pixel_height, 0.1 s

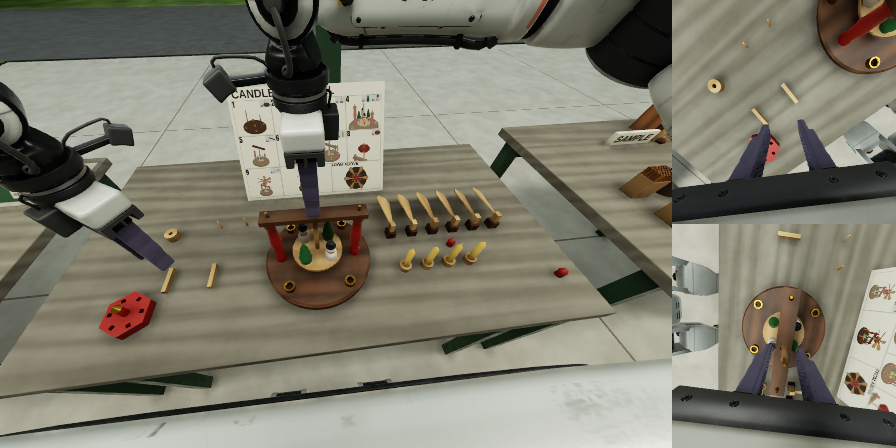R -42 286 283, 0 100 0, -10 0 99, 40. L -329 351 204, 0 100 0, 91 0 -41, 46. Base. Head -6 52. Camera 498, 0 78 62, 100 0 0

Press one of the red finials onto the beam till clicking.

R310183248500500500500 L152255147 B500500500
